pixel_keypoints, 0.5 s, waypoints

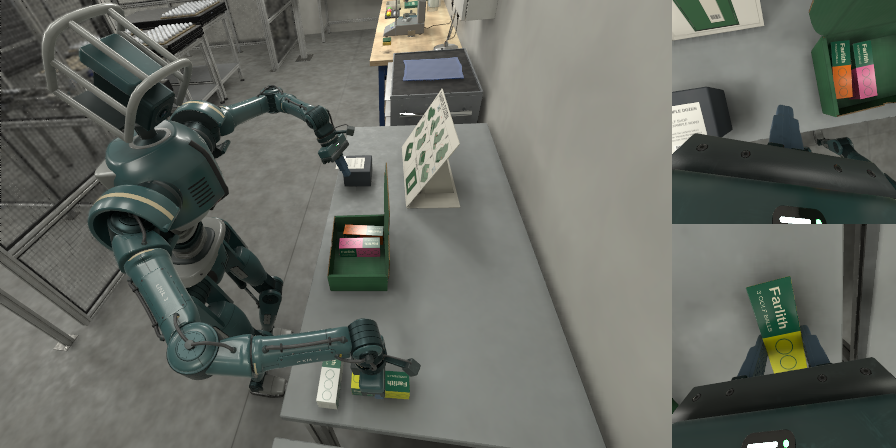R 99 365 743, 22 71 67, -11 70 -71, 44. L 36 -178 1117, 46 75 48, -48 66 -57, 0. Base. Camera 1701, -11 -71 -69

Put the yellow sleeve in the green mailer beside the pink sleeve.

R519637454529662456528698462 L493377500507425497512419503 B500500500
